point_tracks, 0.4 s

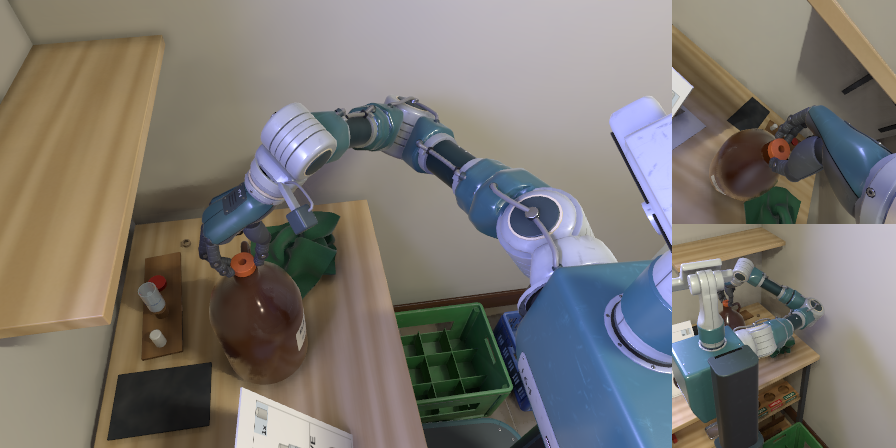R -142 56 671, 0 64 77, -97 20 -16, 29, tips 17 22 125, 26 65 126, 7 67 125, -10 43 56, -22 42 51. Base. Camera 1620, -1 -63 -78
0: (224.7, 207.0, 0.579)
1: (256.4, 257.1, 0.675)
2: (223.5, 264.0, 0.667)
3: (0.017, 0.022, 0.125)
4: (0.026, 0.065, 0.126)
5: (0.007, 0.067, 0.125)
6: (-0.010, 0.043, 0.056)
7: (-0.022, 0.042, 0.051)
base: (0.000, 0.000, 0.000)

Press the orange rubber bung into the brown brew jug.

0: (224.8, 206.2, 0.577)
1: (259.2, 256.0, 0.674)
2: (220.9, 264.0, 0.665)
3: (0.016, 0.017, 0.124)
4: (0.026, 0.073, 0.125)
5: (0.007, 0.074, 0.125)
6: (-0.010, 0.042, 0.058)
7: (-0.022, 0.041, 0.052)
